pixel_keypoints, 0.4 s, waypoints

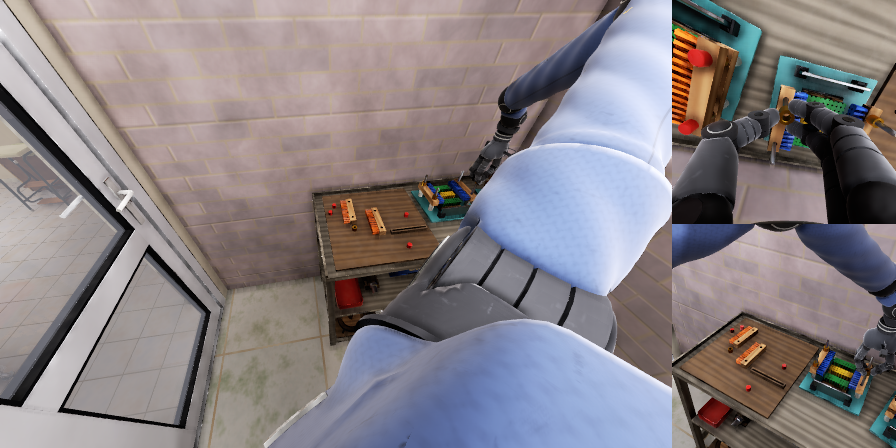R 647 -204 1003, -1 71 70, -94 23 -25, 8, tips 0 -17 176, 15 15 178, -15 14 178. Base. Head -46 44. Camera 735, 0 -71 -71

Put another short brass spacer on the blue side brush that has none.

R652404524640440521638440524t500509496i500491496m500493498 B500500500
